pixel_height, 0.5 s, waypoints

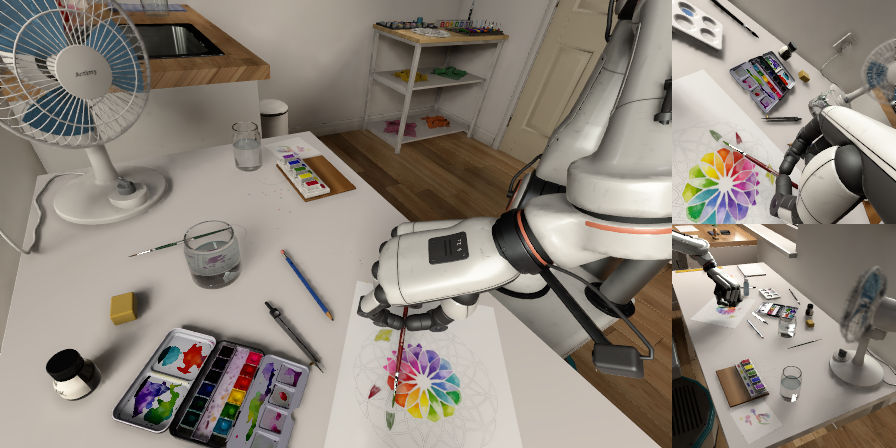R 120 393 270, 3 98 21, -99 0 13, 0, tips 24 56 155, 27 77 156, 9 64 89, -15 61 80, -31 57 75. Base. Camera 436, 4 63 77, 100 -7 0

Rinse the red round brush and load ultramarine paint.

R395301073504503499500t501505497i501495497r501500500l501500500 B500500500
